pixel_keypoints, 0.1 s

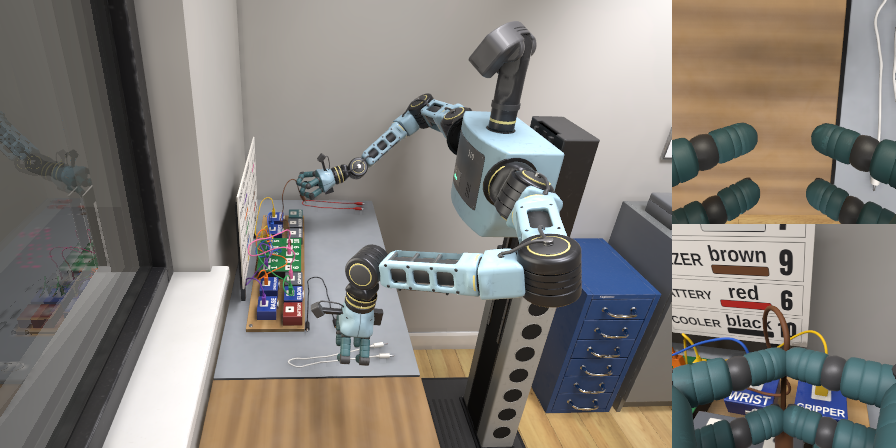R -135 -116 1639, -94 32 -11, -25 -46 85, 0, tips 19 -4 109, 19 7 109, -19 6 107, -19 -6 107. L 24 270 1002, -16 87 47, -6 -48 87, 27, tips 19 22 109, 19 -21 109, -19 -22 109, -19 21 109. Base. Camera 854, 4 -88 -48

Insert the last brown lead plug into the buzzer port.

R491448499456452498456448498t500511490i500482483m500485486r500515486 L521626500510681503512710497t500501500i500500500m500499500r500500500 B500500500
